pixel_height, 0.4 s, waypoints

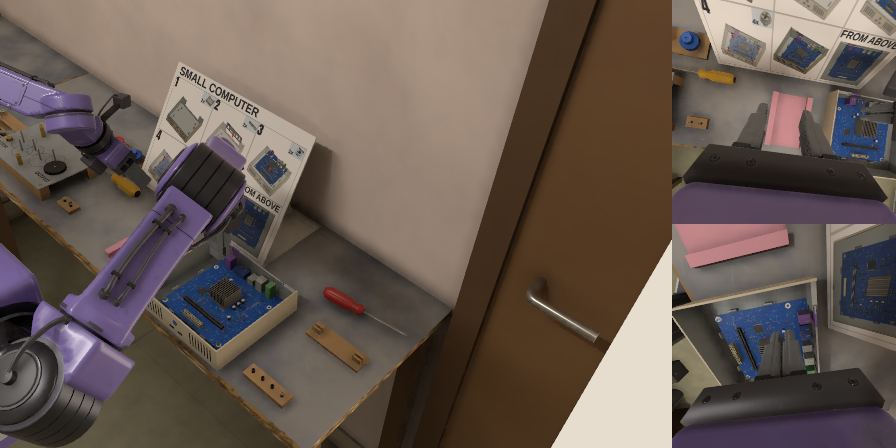R -157 884 916, 0 100 -1, 66 1 75, 6. L -335 790 1017, 33 87 38, 76 0 -65, 46. Base. Camera 974, 5 66 75, 100 -8 0

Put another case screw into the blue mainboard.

R214245072501500500494 L133174184 B500500500
